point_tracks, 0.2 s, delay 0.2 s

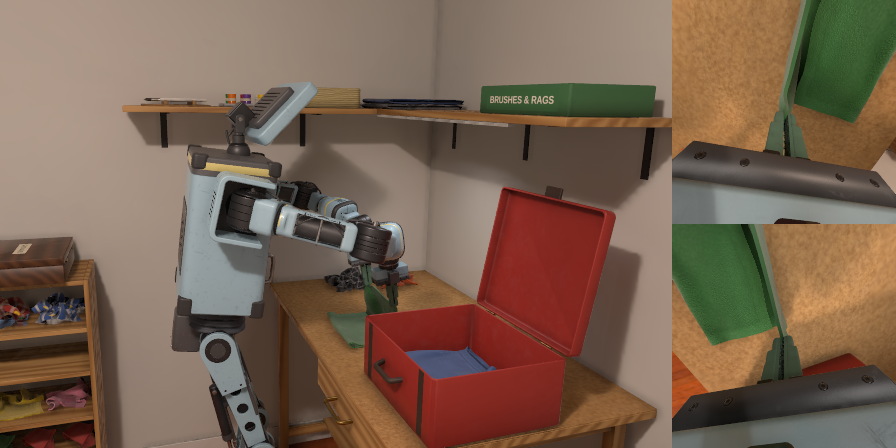R 184 250 1865, 14 96 24, 95 -20 23, 3. L 114 206 2091, 15 96 24, -95 21 -23, 4. Base. Camera 767, 2 -98 -21
0: (387.9, 265.8, 1.836)
1: (389.1, 301.9, 1.862)
2: (395.7, 300.2, 1.867)
10: (362.1, 248.6, 2.061)
11: (363.5, 281.0, 2.088)
12: (369.8, 279.5, 2.093)
base: (0.000, 0.000, 0.000)

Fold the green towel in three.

0: (387.8, 265.4, 1.836)
1: (388.9, 301.5, 1.862)
2: (396.2, 299.7, 1.867)
10: (362.1, 248.3, 2.061)
11: (363.4, 280.7, 2.088)
12: (370.0, 279.1, 2.094)
